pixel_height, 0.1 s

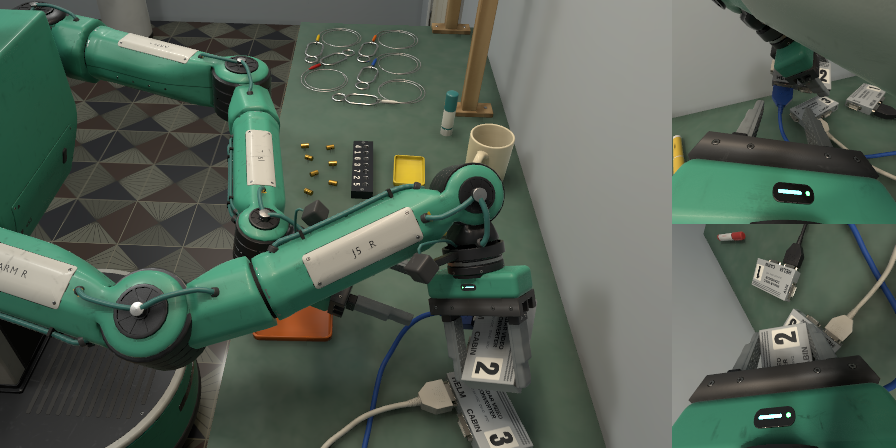R 185 583 376, 17 76 -62, -75 51 42, 65. L 101 579 491, 94 18 -29, -33 27 -90, 57. Camera 696, 1 68 73, 100 -1 0

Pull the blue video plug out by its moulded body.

R490371114501500500490 L409293117
